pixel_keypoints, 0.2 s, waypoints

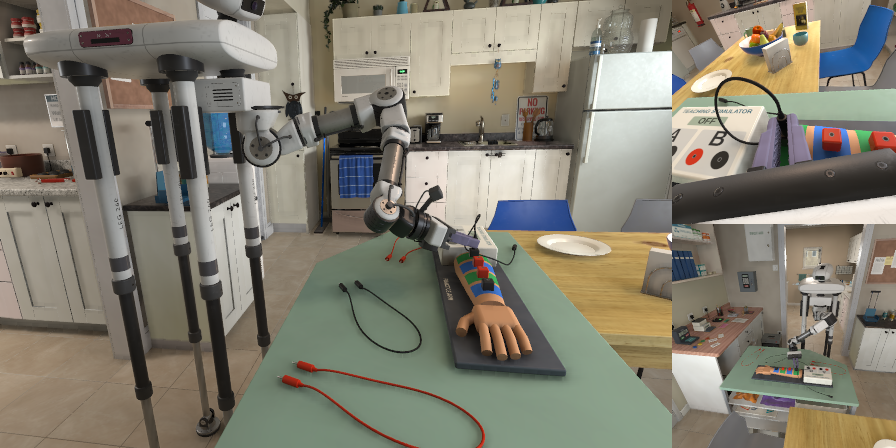R 310 40 888, 94 27 19, 12 26 -96, 10. Base. Camera 392, -3 -96 -27

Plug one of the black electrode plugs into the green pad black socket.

R587503499628520508637529490
